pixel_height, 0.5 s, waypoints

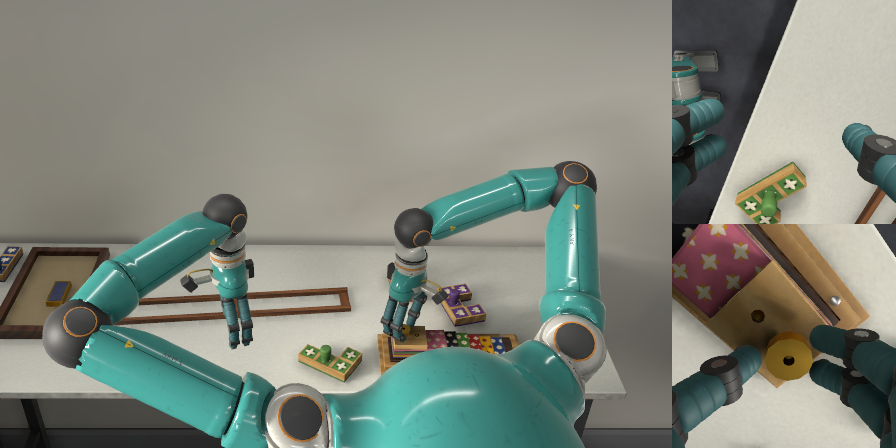R 155 986 1087, 0 100 0, -63 0 -78, 28, tips 0 -22 145, 12 23 146, -12 23 147. L -166 907 998, 0 100 0, -36 0 93, 69, tips 0 43 145, 12 -42 147, -12 -42 146. Base. Camera 1063, 1 57 82, 100 -2 0

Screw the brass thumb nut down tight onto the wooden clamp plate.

R403325077500373499506t500496500i500502500m500502500 L232323156t500499500i500500500m500500500 B500500500
